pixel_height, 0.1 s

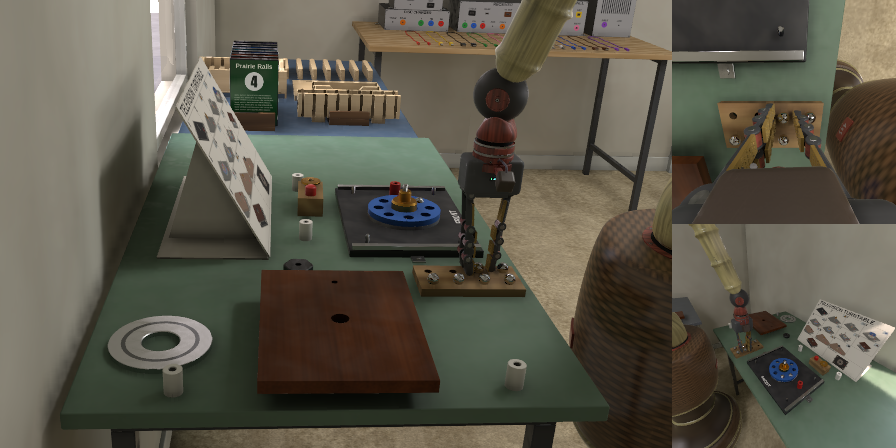R 261 541 1174, 0 100 0, 99 0 11, 27. Base. Camera 577, 2 38 92, 100 -4 0

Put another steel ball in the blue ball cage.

R478258036500500500482 B500500500
